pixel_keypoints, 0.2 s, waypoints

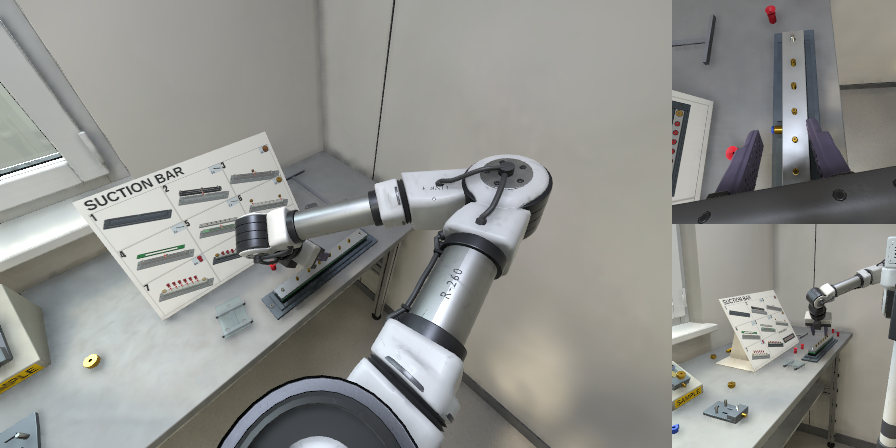R -50 65 648, 37 20 91, 80 43 -42, 45. Base. Head -9 46. Camera 598, 0 -70 -72

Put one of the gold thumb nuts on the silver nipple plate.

R448531476461533480481546493 B500500500
